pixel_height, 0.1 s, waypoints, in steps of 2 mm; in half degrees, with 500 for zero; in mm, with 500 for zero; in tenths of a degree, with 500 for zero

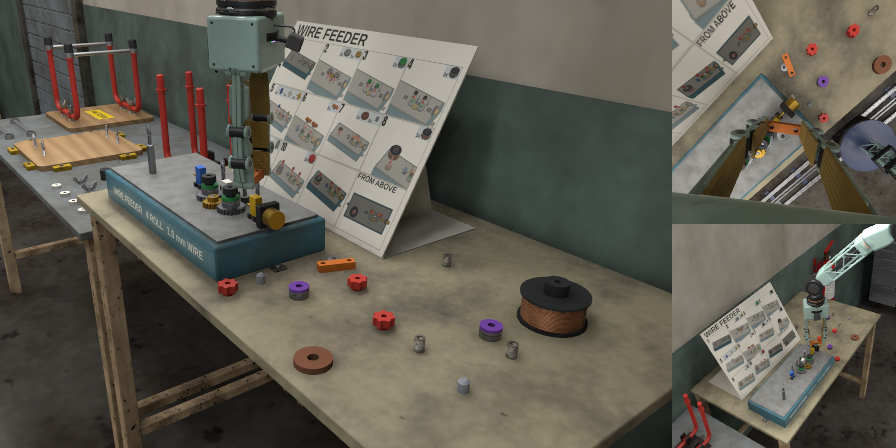R -134 318 1012, 0 100 0, -26 0 -97, 63. Base. Camera 1308, 0 38 92, 100 -1 0

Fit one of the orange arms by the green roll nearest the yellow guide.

R251163496500490499490 B500500500
